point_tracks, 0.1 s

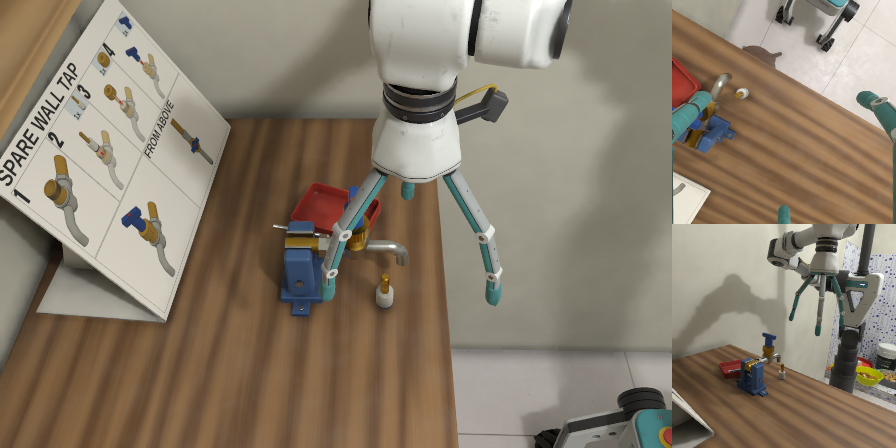R 77 35 708, 4 67 74, -6 74 -67, 175, tips 0 -96 200, 83 48 200, -83 48 200. Base. Camera 777, -4 -67 -74
0: (412.9, 173.5, 0.619)
1: (406.5, 190.5, 0.773)
2: (409.2, 333.9, 0.643)
3: (0.000, -0.096, 0.200)
4: (0.083, 0.048, 0.200)
5: (-0.083, 0.048, 0.200)
base: (0.000, 0.000, 0.000)

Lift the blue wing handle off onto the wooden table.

0: (398.9, 154.7, 0.638)
1: (404.7, 178.4, 0.787)
2: (384.9, 306.4, 0.666)
3: (0.000, -0.087, 0.200)
4: (0.075, 0.043, 0.200)
5: (-0.075, 0.043, 0.200)
